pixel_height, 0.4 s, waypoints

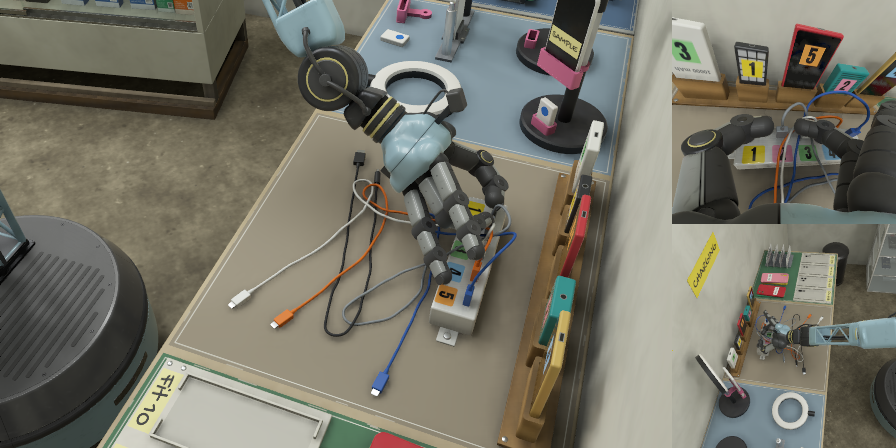R 205 647 619, 76 46 -46, -44 -15 -88, 24, tips 0 -25 158, 30 122 159, 0 23 160, -30 124 157. Camera 721, 0 73 68, 100 1 0

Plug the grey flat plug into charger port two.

R492215071500500500488t500506500i500503497m500493500r500500500
